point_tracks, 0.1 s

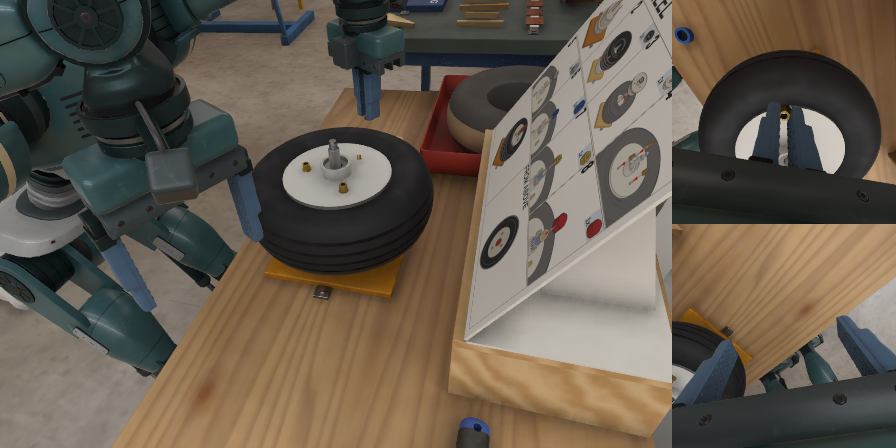R -117 29 405, 11 75 65, -73 50 -46, 97. L 48 -172 705, 10 76 65, 61 47 -64, 9. Base. Camera 529, -10 -75 -65
0: (147.6, 134.5, 0.327)
1: (254.2, 222.9, 0.432)
2: (135.4, 296.3, 0.378)
10: (362.4, 24.6, 0.627)
11: (373.8, 110.4, 0.695)
12: (361.2, 104.3, 0.714)
base: (0.000, 0.000, 0.000)

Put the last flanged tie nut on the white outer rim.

10: (357.0, 26.2, 0.610)
11: (368.2, 112.5, 0.682)
12: (357.5, 109.1, 0.693)
